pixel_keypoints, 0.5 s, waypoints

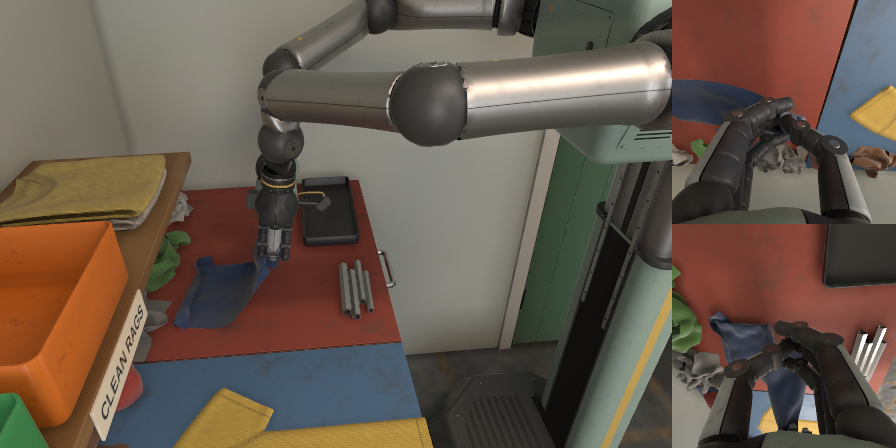R -136 -28 1107, -11 84 53, 99 6 11, 0, tips 0 2 140, 23 -1 143, 0 11 148, -23 -1 143. L -120 56 946, -12 84 54, 5 54 -84, 0, tips 0 4 143, 23 1 143, 0 -12 147, -23 0 143. Base. Camera 1511, -3 -84 -54

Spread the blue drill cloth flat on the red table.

R429386478420459480429461480t500506497i500500500m500487494r500499500 L426437472420525473420517474t500490494i500500500m500512496r500500499
